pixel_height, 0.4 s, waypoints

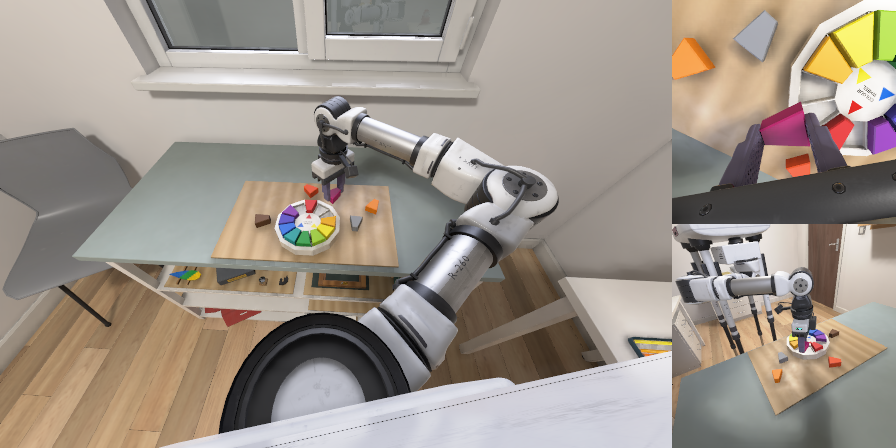R -6 460 482, 0 100 0, -73 0 -69, 42. Camera 554, 0 79 62, 100 0 0

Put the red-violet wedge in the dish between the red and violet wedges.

R319192095500582501494
